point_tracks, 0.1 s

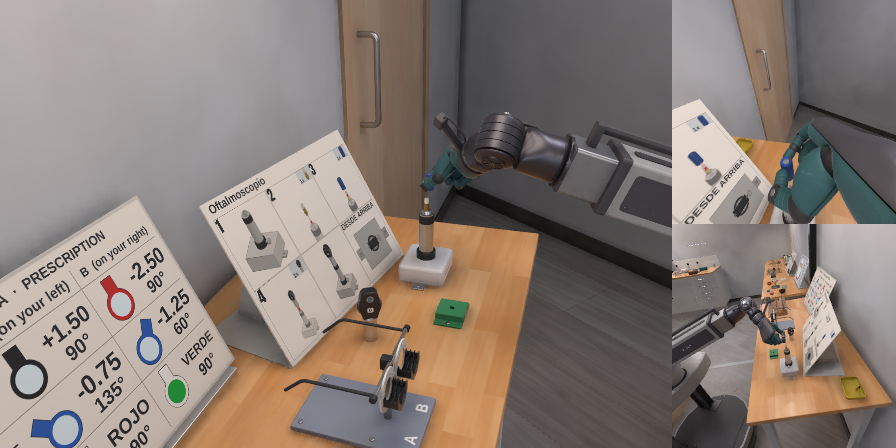R 170 -77 1159, -59 55 59, 40 -43 81, 0, tips 18 33 103, 19 60 104, 7 33 76, -8 29 70, -17 31 61. Base. Camera 646, -5 -90 -44
0: (470.1, 142.8, 1.089)
1: (422.9, 184.5, 1.151)
2: (425.9, 180.6, 1.167)
3: (0.018, 0.033, 0.103)
4: (0.019, 0.060, 0.104)
5: (0.007, 0.033, 0.076)
6: (-0.008, 0.029, 0.070)
7: (-0.017, 0.031, 0.061)
base: (0.000, 0.000, 0.000)

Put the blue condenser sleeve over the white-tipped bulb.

0: (468.1, 148.4, 1.095)
1: (421.4, 189.7, 1.157)
2: (424.3, 185.7, 1.173)
3: (0.018, 0.034, 0.103)
4: (0.019, 0.057, 0.102)
6: (-0.008, 0.029, 0.068)
7: (-0.016, 0.031, 0.063)
base: (0.000, 0.000, 0.001)
